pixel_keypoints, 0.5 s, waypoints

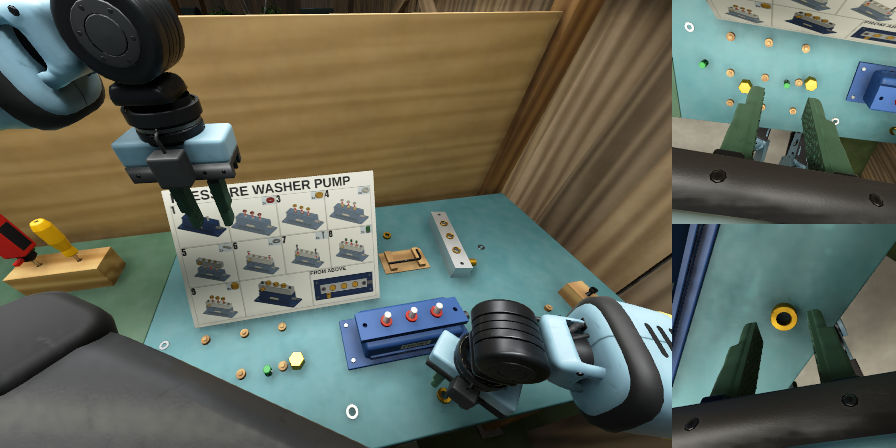R 198 288 436, 0 73 68, 77 44 -47, 37. L -174 -10 353, 0 74 68, 99 -7 7, 32. Base. Camera 546, 0 -73 -68

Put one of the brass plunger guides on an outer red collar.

R632720546 L339363500395486500357490500 B500500500
